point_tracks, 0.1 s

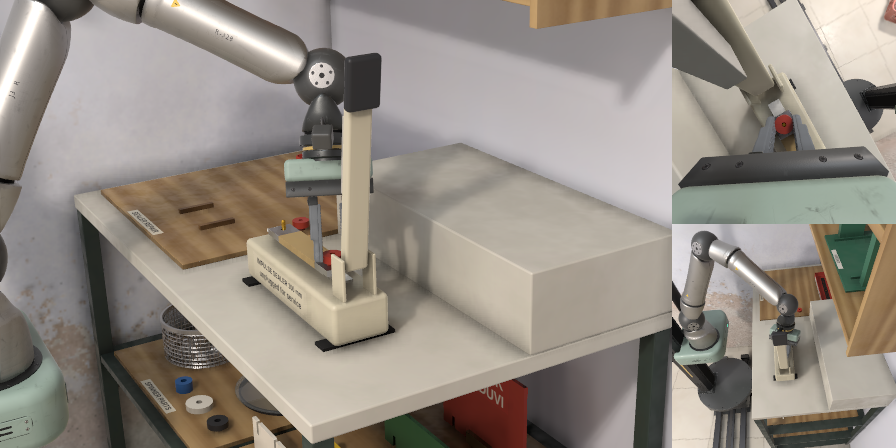R -5 36 1438, 5 100 2, -100 5 -4, 24. Base. Camera 645, -4 -93 -36
0: (326.6, 157.9, 1.435)
1: (348.6, 250.5, 1.439)
2: (314.2, 252.3, 1.437)
base: (0.000, 0.000, 0.000)

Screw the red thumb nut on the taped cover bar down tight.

0: (343.6, 157.9, 1.434)
1: (346.9, 252.6, 1.432)
2: (321.3, 249.2, 1.446)
